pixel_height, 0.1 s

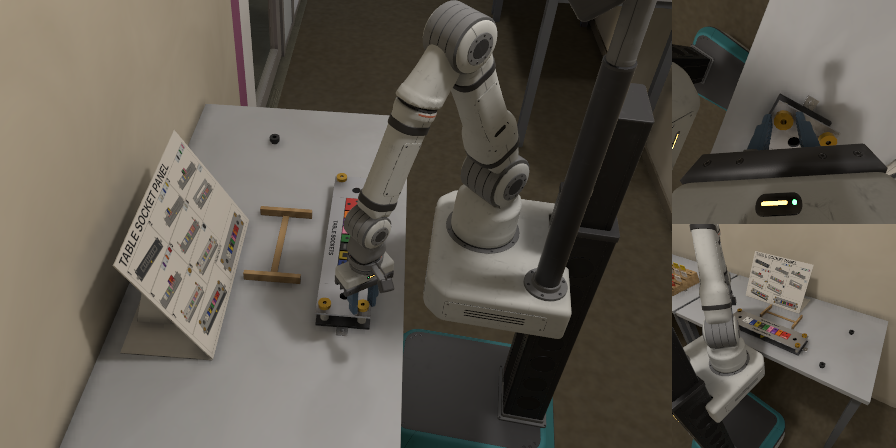R 71 1082 924, 0 100 0, -87 0 -49, 34. Base. Camera 1145, 1 68 73, 100 -1 0

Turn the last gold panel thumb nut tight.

R361303063500437500500 B500500500
